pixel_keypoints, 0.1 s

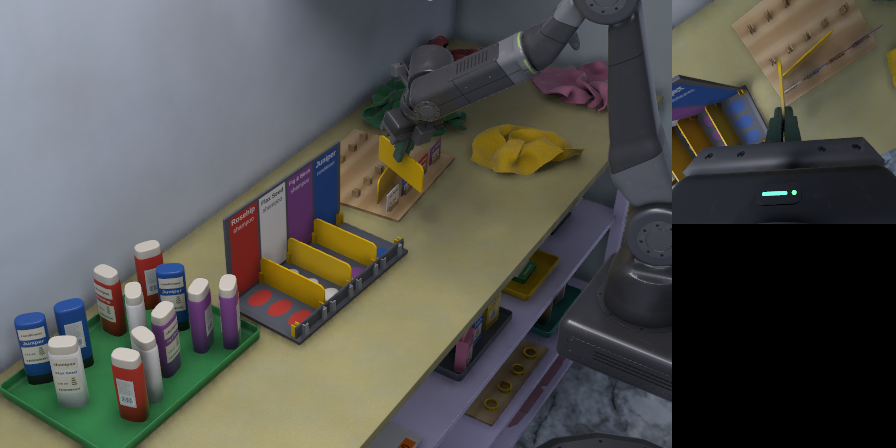R 126 -134 2000, -18 59 78, 85 -30 43, 2. Base. Camera 1212, 0 -82 -58

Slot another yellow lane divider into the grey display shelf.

R569355490548422489555417488 B500500500
